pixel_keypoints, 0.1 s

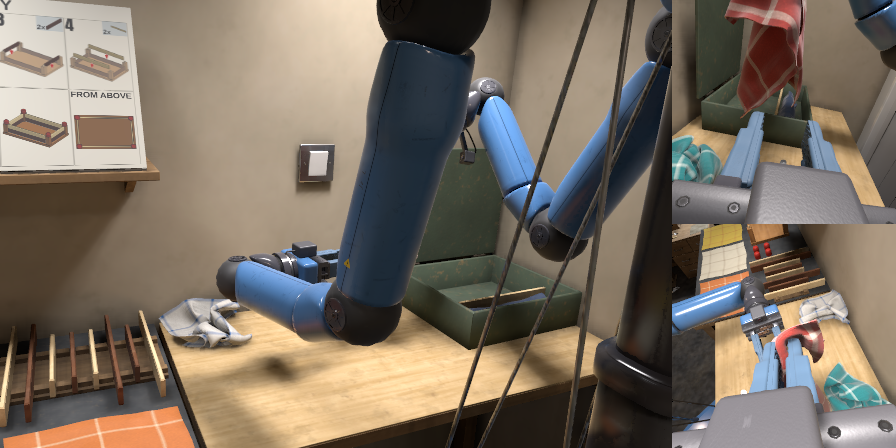R 112 -135 1104, -83 54 -14, -33 -27 91, 10. L 23 69 1084, 85 -11 51, 52 25 -81, 38. Base. Camera 549, 5 -96 -26

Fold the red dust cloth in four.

R600341497553389499548387494 L466585512528564508512552504 B500500500
